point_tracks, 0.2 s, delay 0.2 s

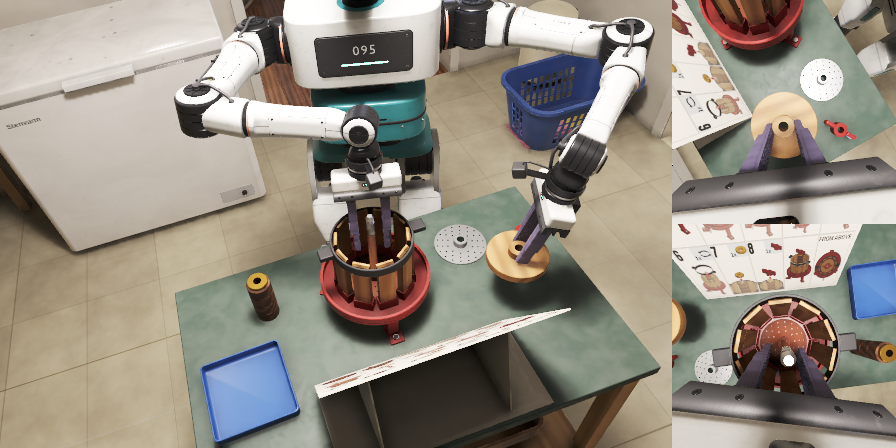R 73 35 1114, 11 80 58, -99 11 5, 48. L 381 50 1120, -14 64 75, 9 -75 66, 39. Base. Camera 1035, -11 -67 -74
0: (366.2, 190.9, 1.044)
1: (387.6, 238.5, 1.113)
2: (354.3, 242.0, 1.116)
10: (546.5, 208.7, 1.030)
11: (519.2, 236.5, 1.139)
12: (523.1, 259.0, 1.101)
base: (0.000, 0.000, 0.000)

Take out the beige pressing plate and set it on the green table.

0: (367.9, 216.7, 1.098)
1: (388.4, 260.6, 1.167)
2: (356.6, 263.9, 1.170)
10: (546.2, 235.9, 1.088)
11: (521.2, 261.5, 1.195)
12: (523.3, 279.9, 1.163)
